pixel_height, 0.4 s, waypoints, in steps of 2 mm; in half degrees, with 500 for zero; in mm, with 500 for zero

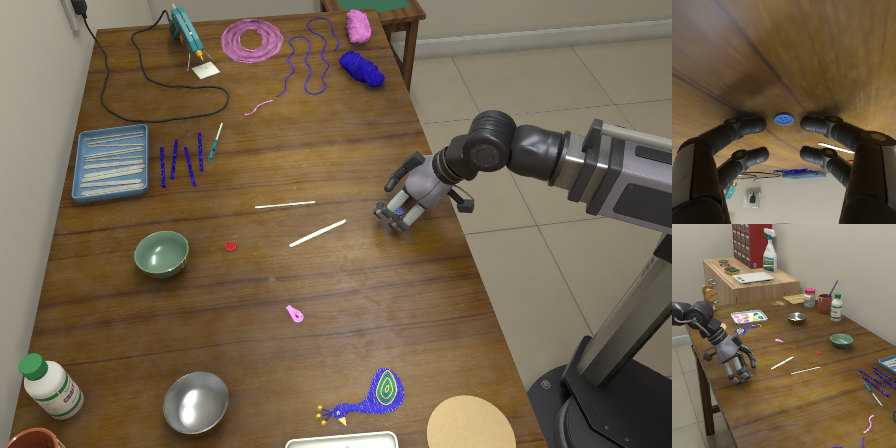R 102 760 684, -54 82 21, -37 -1 -93, 32, tips 18 -24 130, 18 24 130, -18 25 131, -18 -25 131. Camera 1521, 1 77 64, 100 -1 0

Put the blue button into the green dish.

R388204381500500500477t500512500i500488500m500487500r500513500
